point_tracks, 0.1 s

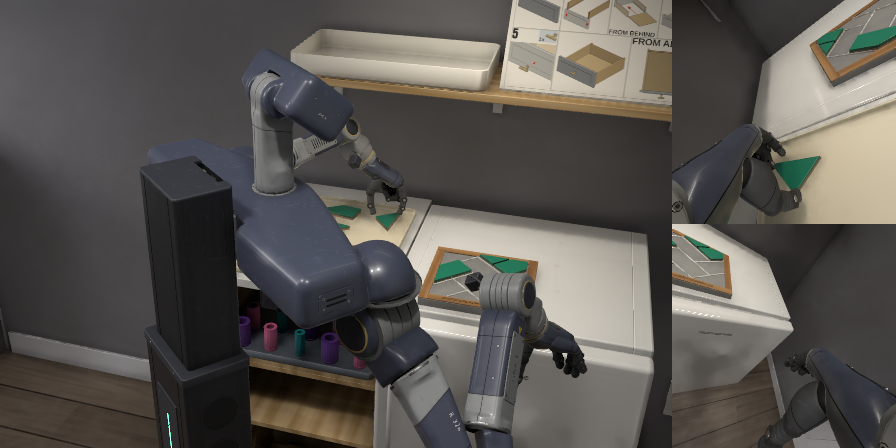R 342 256 1384, -1 89 46, 84 -24 48, 96, tips 15 -12 123, 21 106 124, 4 106 125, -13 107 122, -28 104 102. L 128 -36 2070, -1 89 46, -100 0 -1, 34, tips 15 -13 124, 15 -80 125, 7 -44 74, -10 -40 66, -21 -39 59. Base. Camera 1808, 1 -89 -46
0: (546.5, 315.3, 1.329)
1: (512.0, 386.1, 1.356)
2: (561.8, 363.5, 1.412)
3: (0.015, -0.012, 0.123)
4: (0.021, 0.106, 0.124)
5: (0.004, 0.106, 0.125)
6: (-0.013, 0.107, 0.122)
7: (-0.028, 0.104, 0.102)
10: (387.4, 165.3, 2.015)
11: (375.1, 208.9, 2.070)
12: (396.3, 208.9, 2.071)
13: (0.015, -0.013, 0.124)
14: (0.015, -0.080, 0.125)
15: (0.007, -0.044, 0.074)
16: (-0.010, -0.040, 0.066)
17: (-0.021, -0.039, 0.059)
base: (0.000, 0.000, 0.000)

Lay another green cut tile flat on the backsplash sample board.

0: (546.5, 315.2, 1.329)
1: (512.0, 386.0, 1.356)
2: (561.8, 363.4, 1.412)
10: (387.1, 169.7, 2.018)
11: (374.9, 213.1, 2.073)
12: (395.9, 213.2, 2.074)
13: (0.015, -0.013, 0.123)
16: (-0.010, -0.040, 0.065)
